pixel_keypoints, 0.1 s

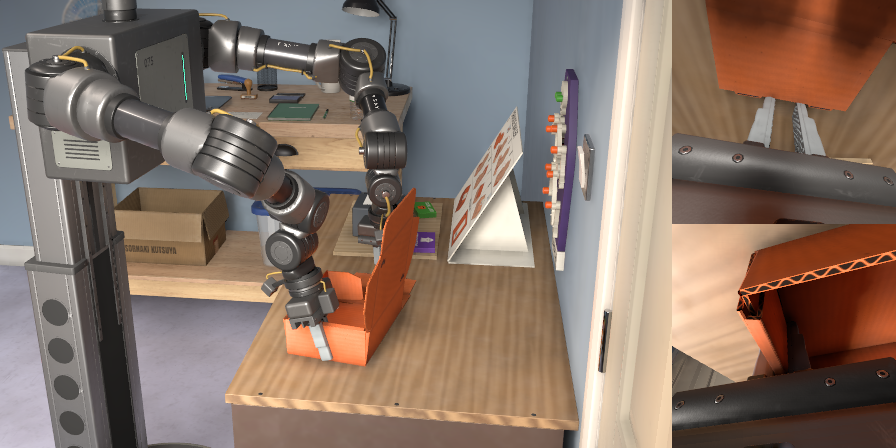R -15 228 1541, 29 92 25, 34 -34 88, 9. L 112 101 1874, 6 88 48, -93 -12 35, 22. Base. Camera 785, -2 -93 -36

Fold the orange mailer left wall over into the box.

R471602502488696503492687500 L546497498541568498559571497 B500500500
